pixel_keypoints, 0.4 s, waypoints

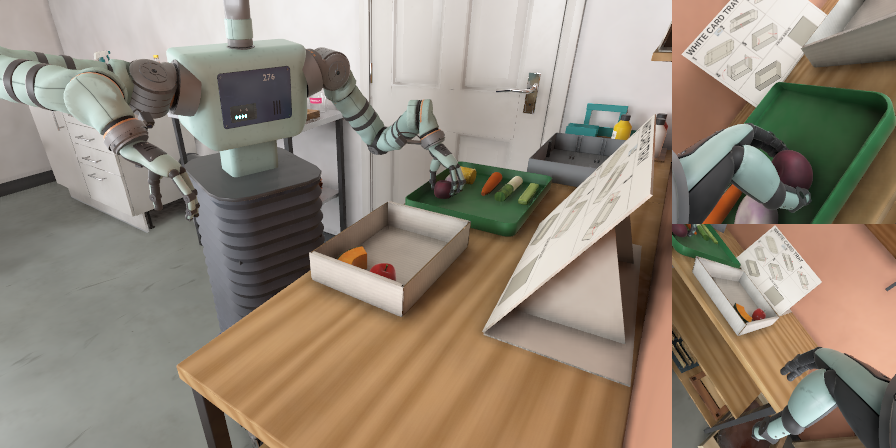R -265 -27 689, 5 89 45, 89 17 -43, 65, tips 13 0 105, 18 77 106, 4 78 105. L 282 -92 1092, 4 89 45, -68 -31 67, 46, tips 13 -9 105, 18 -66 106, 3 -68 105. Base. Camera 1315, -4 -89 -45

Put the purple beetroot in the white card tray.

R322368500320469501359481498t500500500i500500500m499500501 L611360487599425483615433492t500488499i499507499m500506499 B500500500
